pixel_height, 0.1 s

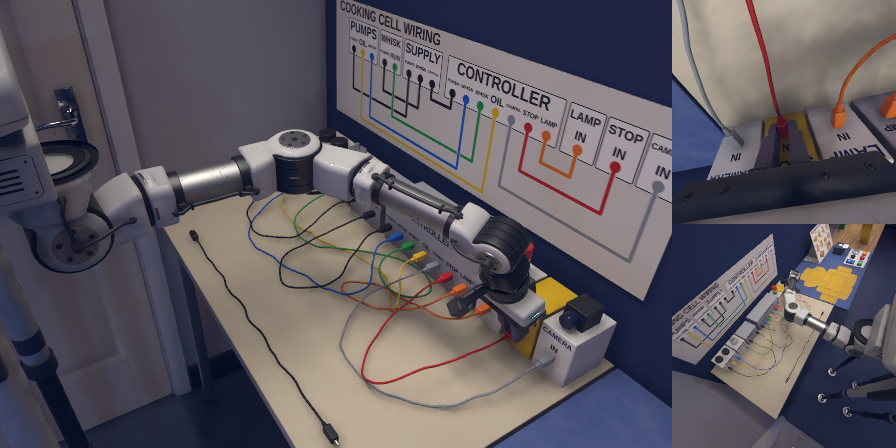R 300 662 660, 30 94 18, -52 0 86, 13. Base. Camera 715, 0 56 83, 100 0 0

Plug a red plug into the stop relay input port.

R512329053501500498511 B500500500
